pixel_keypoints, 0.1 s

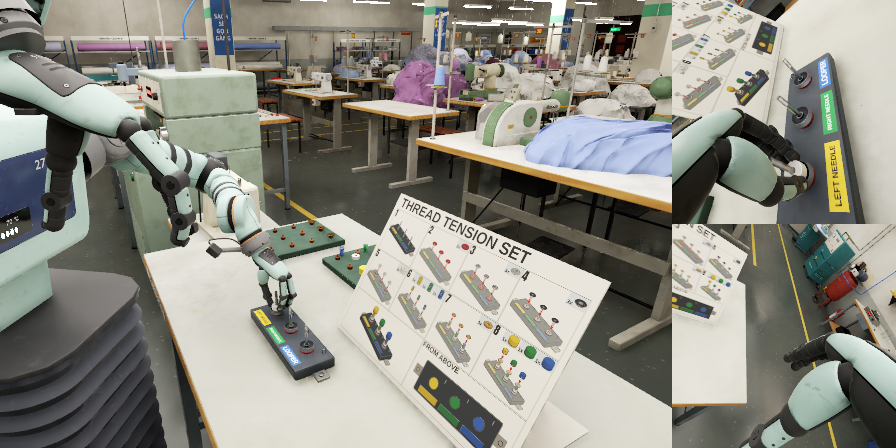R -153 -2 313, 1 93 37, 99 5 -14, 81, tips 13 -10 103, 18 89 104, 3 90 105. L -122 164 925, 1 94 33, -88 -15 45, 14, tips 13 -24 104, 20 -50 106, 5 -51 105. Base. Camera 1336, -1 -93 -37

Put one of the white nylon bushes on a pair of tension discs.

R244217500 L437537499436615496444618502t500498500i500501500m500501500 B500500500
